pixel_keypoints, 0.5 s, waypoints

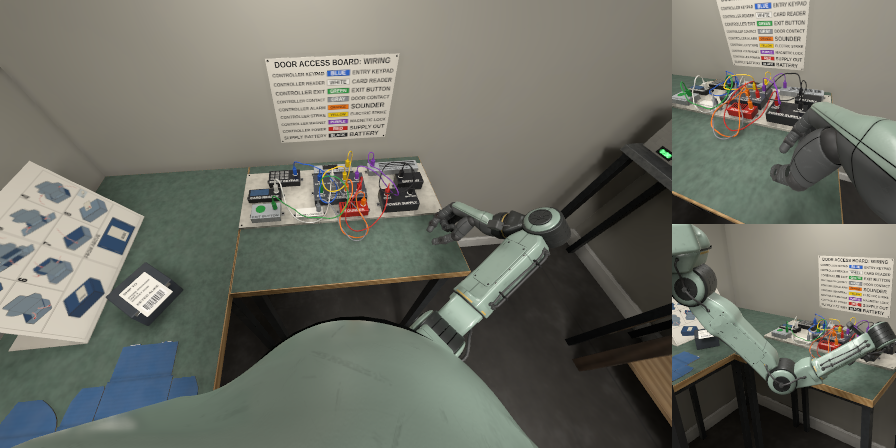R 291 30 755, -57 54 62, -10 -79 61, 12, tips 20 34 149, 21 78 150, 8 52 89, -13 48 80. Base. Head 14 53. Camera 1568, 0 -60 -80

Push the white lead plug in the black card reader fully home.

R562426475546479498543464504t500500500i501499500m500500500r500500500 B500500500 E499500
